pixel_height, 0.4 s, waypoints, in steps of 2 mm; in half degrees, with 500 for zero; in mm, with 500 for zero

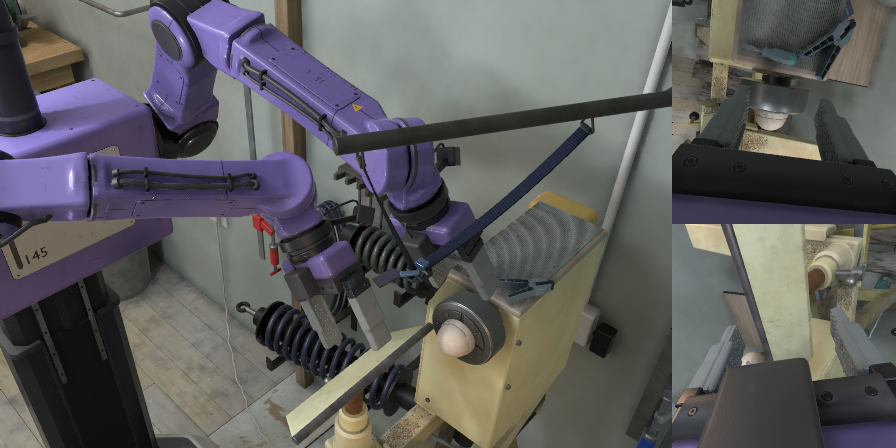R 21 597 571, 42 82 -40, -59 57 56, 90. L 159 531 605, 46 89 3, 67 -32 -66, 66. Camera 1739, 0 59 81, 100 0 0

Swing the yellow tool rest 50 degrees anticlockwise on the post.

R372374548500500500500 L461279604
